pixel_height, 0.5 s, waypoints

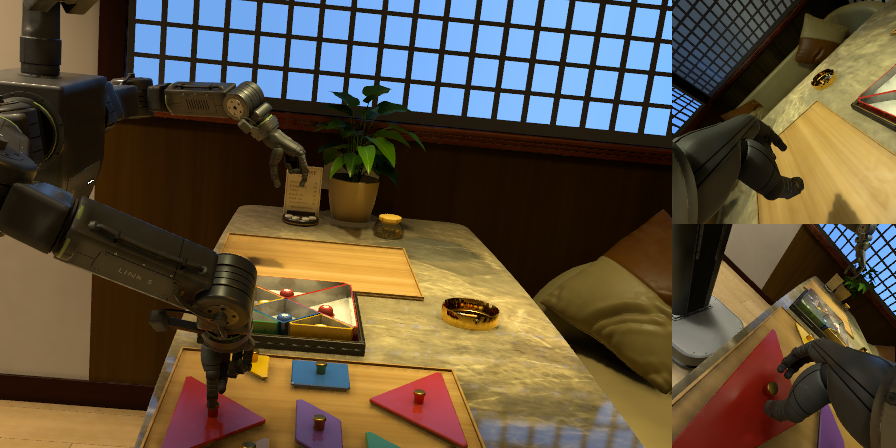R -115 488 1012, 0 100 -1, -3 1 100, 38, tips 13 14 104, 20 64 105, 5 65 105, -8 33 56, -17 32 50. L -68 336 1759, 10 100 0, -100 10 -1, 25, tips 12 -13 104, 13 -66 105, 5 -37 62, -8 -34 55, -18 -33 50. Base. Camera 539, 2 23 97, 100 -10 0

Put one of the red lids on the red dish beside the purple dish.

R212398042500500500490t500505500i500495500m500495500r500500499l500500501 L289182201501499500499t500500500i500500500m500500500l500500500 B500500500
